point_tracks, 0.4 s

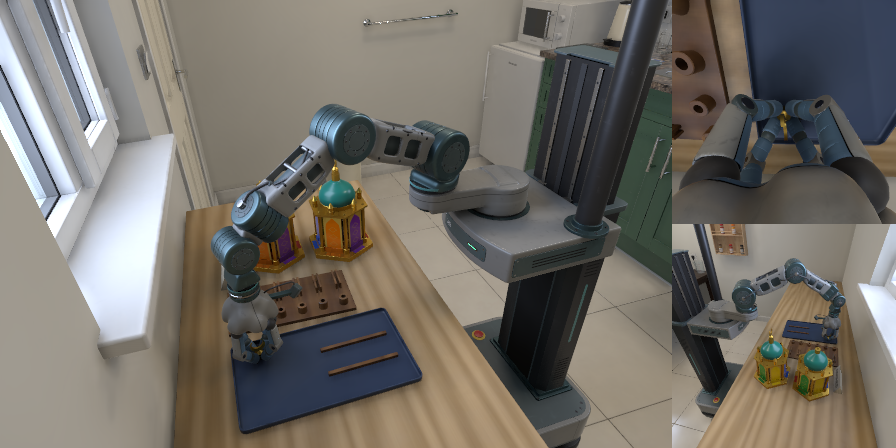R -163 267 920, 7 84 53, -46 50 -73, 13, tips 0 -16 157, 16 0 158, 0 16 157, -16 0 158. Base. Camera 730, -7 -84 -54
0: (247.9, 307.2, 0.856)
1: (262.4, 343.7, 0.932)
2: (253.2, 354.9, 0.908)
3: (0.000, -0.016, 0.157)
4: (0.016, 0.000, 0.158)
5: (0.000, 0.016, 0.157)
6: (-0.016, 0.000, 0.158)
base: (0.000, 0.000, 0.000)

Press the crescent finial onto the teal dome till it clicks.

0: (247.9, 307.3, 0.856)
1: (260.6, 345.9, 0.928)
2: (255.0, 352.7, 0.913)
3: (0.000, 0.007, 0.142)
4: (-0.019, 0.000, 0.132)
5: (0.000, -0.018, 0.132)
6: (0.019, 0.000, 0.132)
